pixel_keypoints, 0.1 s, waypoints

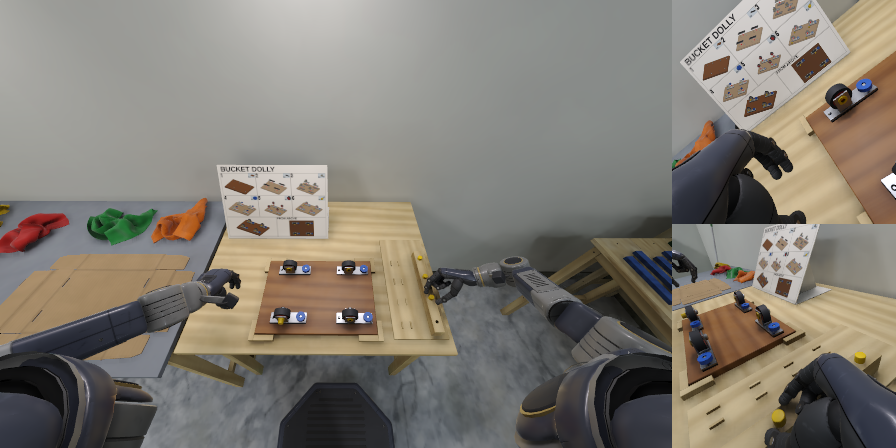R 314 231 724, -55 80 24, -63 -59 51, 16, tips 15 25 125, 15 68 125, 7 43 74, -10 40 66, -21 39 59. L -301 204 644, 0 66 75, 0 75 -66, 42, tips 15 -18 124, 24 -75 125, 6 -76 125, -10 -40 66, -21 -40 59. Base. Head 0 49. Camera 756, 0 -66 -75

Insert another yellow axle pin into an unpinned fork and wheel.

R620563500599609503592601497t500506500i500495500m499500501r500500500l500500500 L378574500391622495398587504t500500500i500500500m500500500r500500499l500500500 B500500500 E500500
